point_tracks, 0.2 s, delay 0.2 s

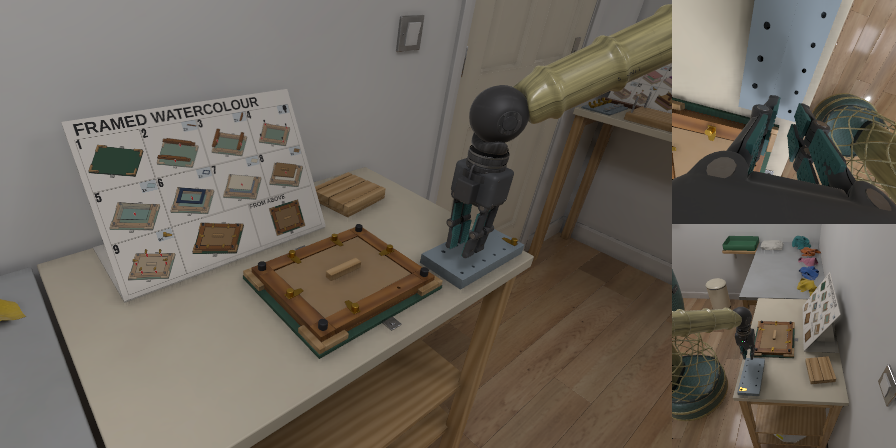R 235 29 800, -6 85 52, 62 44 -65, 23. Camera 1316, 5 -85 -52
0: (480.8, 179.0, 0.738)
1: (455.7, 233.8, 0.814)
2: (475.1, 244.9, 0.786)

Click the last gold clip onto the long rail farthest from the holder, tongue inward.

0: (516.6, 168.5, 0.785)
1: (490.1, 221.1, 0.862)
2: (509.6, 231.1, 0.834)
